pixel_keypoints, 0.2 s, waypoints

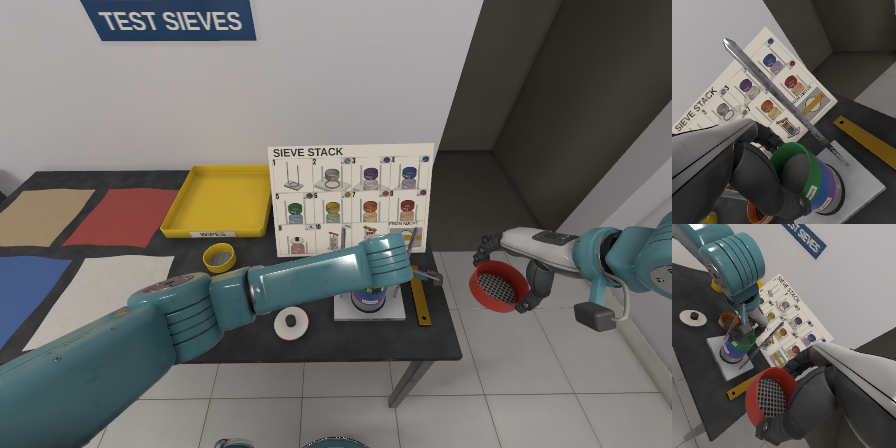R 261 92 452, 0 68 74, -37 -68 63, 72, tips 15 5 124, 21 92 126, 5 92 125. L 82 106 624, -1 68 74, 1 74 -68, 73, tips 15 -5 124, 21 -93 125, 4 -93 125. Base. Head 0 48. Camera 1448, 0 -67 -74

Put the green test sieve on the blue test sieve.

R704511499682617510646557489t501524498i499486501m501490499 L543518501539594509534549493t500494500i500503500m500502500 B500500500
